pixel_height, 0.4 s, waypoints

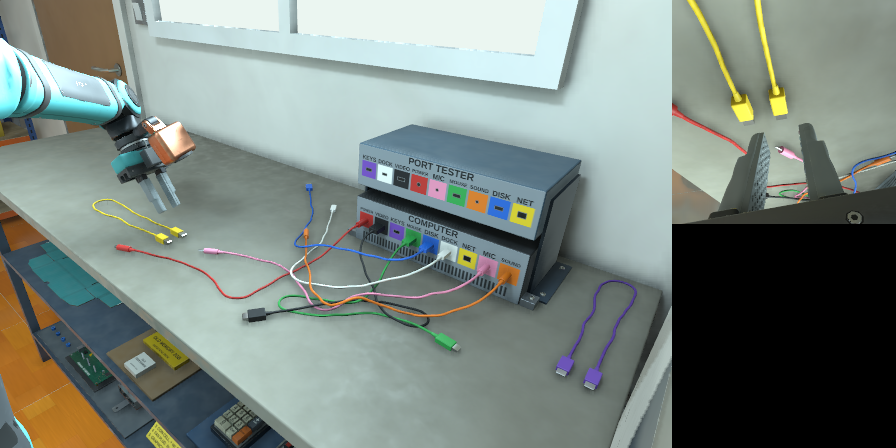R -348 399 846, 45 85 -29, 54 0 84, 25. Base. Camera 465, 1 46 89, 100 -1 0

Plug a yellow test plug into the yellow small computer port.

R171217037476508466500 B500500500
